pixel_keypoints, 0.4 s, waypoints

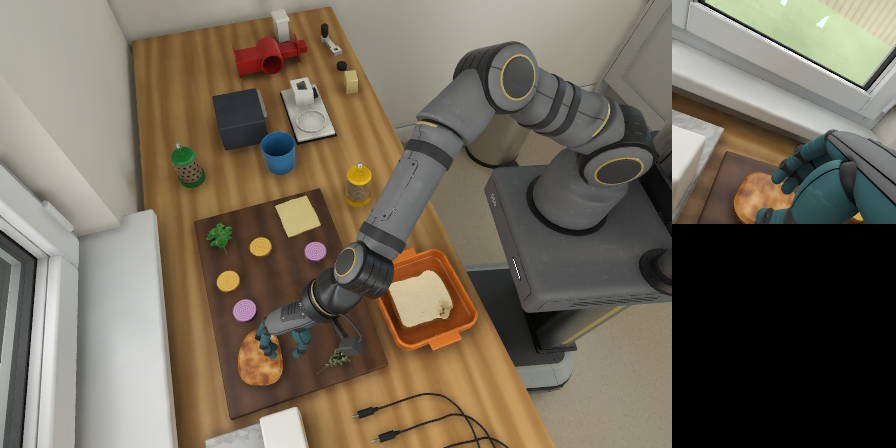R -82 203 683, -7 76 65, -100 -9 -1, 24, tips 13 21 104, 18 57 105, 3 58 105. Base. Camera 800, 0 -53 -85

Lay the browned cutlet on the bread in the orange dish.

R429625498452697498421694500t500500500m500499501
